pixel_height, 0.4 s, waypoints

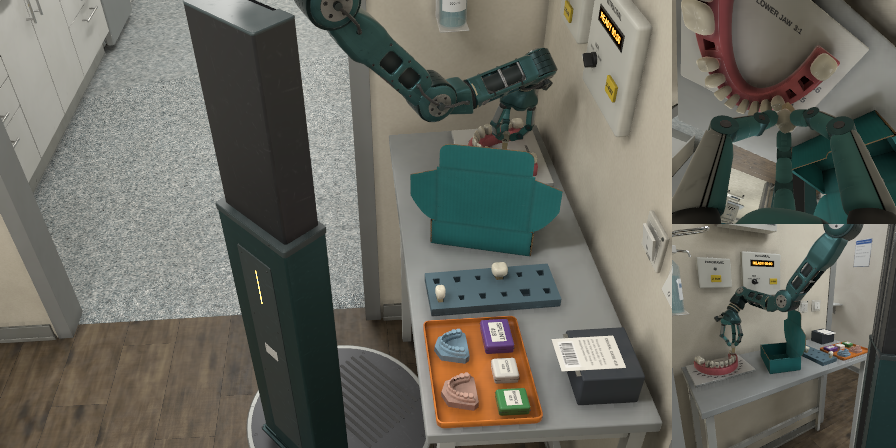R 353 1010 1546, -17 98 5, 2 5 -100, 17, tips 0 -17 151, 15 8 152, -15 9 152. Base. Camera 1135, -5 63 77, 100 7 0

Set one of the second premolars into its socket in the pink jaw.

R505140101500501500485t500513493i482490489m518490489 B500500500
